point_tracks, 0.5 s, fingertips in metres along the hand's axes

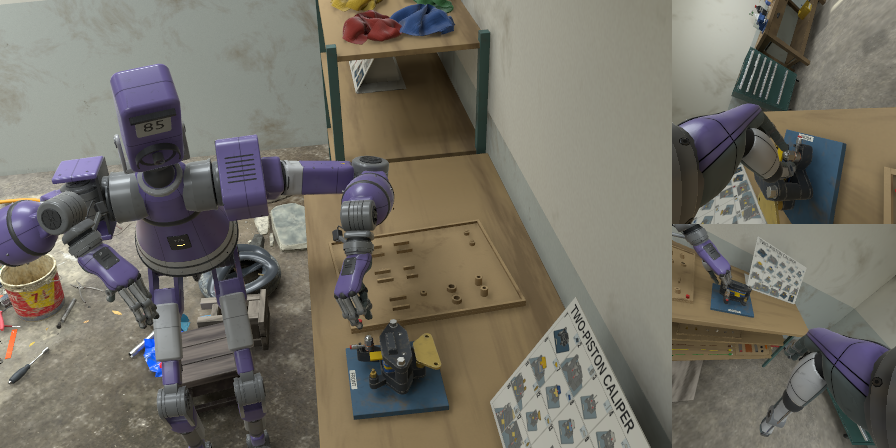R -399 160 1486, 8 83 55, 83 25 -50, 96, tips 15 -12 123, 21 106 124, 4 106 125, -13 107 122. L 58 203 1635, 40 88 26, 55 -46 70, 10, tips 15 -29 124, 15 -65 125, 6 -44 74, -10 -41 66. Base. Camera 2014, -7 -83 -55
0: (115.4, 255.4, 1.420)
1: (109.9, 296.0, 1.515)
2: (151.3, 314.3, 1.457)
3 thumb: (0.015, -0.012, 0.123)
4 index: (0.021, 0.106, 0.124)
5 middle: (0.004, 0.106, 0.125)
6 ring: (-0.013, 0.107, 0.122)
10: (339.9, 269.5, 1.604)
11: (365.8, 314.0, 1.645)
12: (358.4, 321.6, 1.625)
13 thumb: (0.015, -0.029, 0.124)
14 index: (0.015, -0.065, 0.125)
15 middle: (0.006, -0.044, 0.074)
16 ring: (-0.010, -0.041, 0.066)
base: (0.000, 0.000, 0.000)

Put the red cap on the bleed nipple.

0: (115.5, 255.4, 1.420)
1: (110.0, 296.0, 1.515)
2: (151.3, 314.3, 1.457)
10: (349.8, 252.2, 1.692)
11: (364.5, 301.2, 1.723)
12: (352.4, 304.6, 1.714)
14 index: (0.015, -0.064, 0.125)
15 middle: (0.006, -0.044, 0.073)
16 ring: (-0.010, -0.040, 0.065)
base: (0.000, 0.000, 0.001)
